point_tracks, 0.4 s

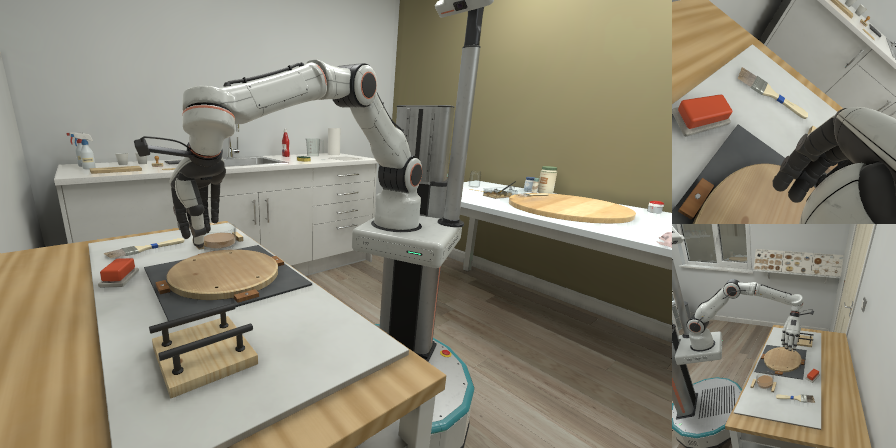R -320 23 792, 0 96 29, -58 -24 78, 52, tips 21 29 177, 29 103 178, 6 103 178, -18 103 172, -40 106 155. Base. Camera 395, 2 -96 -29
0: (186.2, 180.1, 0.757)
1: (196.9, 237.4, 0.764)
2: (188.5, 229.0, 0.820)
3: (0.021, 0.029, 0.177)
4: (0.029, 0.103, 0.178)
5: (0.006, 0.103, 0.178)
6: (-0.018, 0.103, 0.172)
7: (-0.040, 0.106, 0.155)
base: (0.000, 0.000, 0.000)

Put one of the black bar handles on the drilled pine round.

0: (186.3, 180.2, 0.756)
1: (197.0, 237.6, 0.763)
2: (188.6, 229.1, 0.819)
3: (0.021, 0.030, 0.177)
4: (0.029, 0.104, 0.178)
base: (0.070, 0.089, 0.000)
